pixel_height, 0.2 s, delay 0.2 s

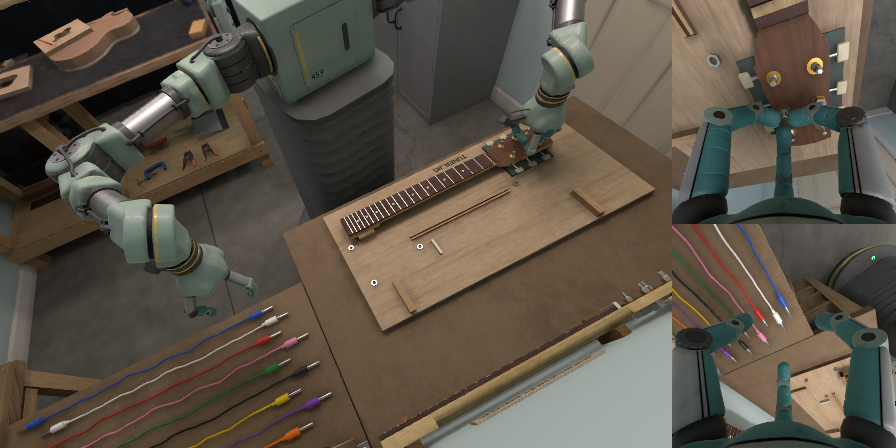R -315 575 221, 0 100 0, 58 0 82, 80, tips 0 -48 147, 42 24 147, -42 24 147. L 397 675 610, 4 100 5, -63 -2 78, 11, tips 0 13 132, 11 -6 132, -12 -7 132. Base. Camera 739, -14 84 52, 99 16 0

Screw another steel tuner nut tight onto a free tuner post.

R227289165500500500499t500500500i500500500m500500500 L530137088494500505507t500504500i503498500m498499500 B500500500
